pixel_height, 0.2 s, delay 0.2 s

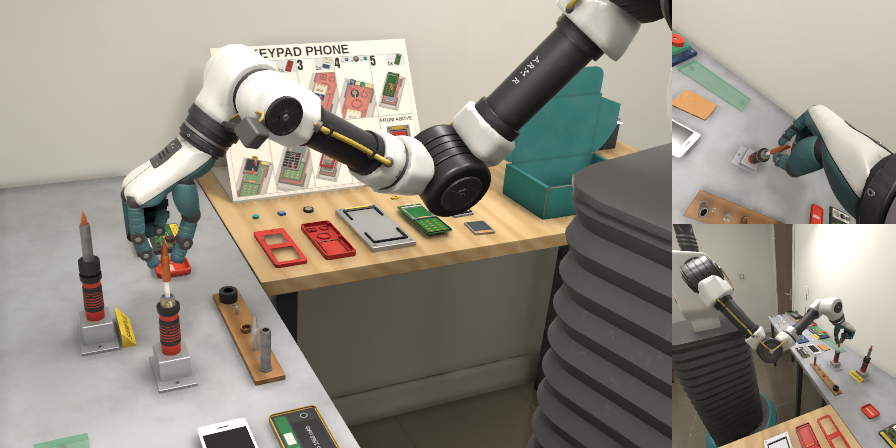R -189 414 784, 0 100 0, -93 0 -37, 5, tips 15 31 124, 16 59 126, 6 44 72, -10 41 64, -22 39 57. Base. Camera 583, 1 42 91, 100 -3 0

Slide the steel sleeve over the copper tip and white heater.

R162251172500500500510t500495500i499508500m500500502r500500502l500500502 B500500500
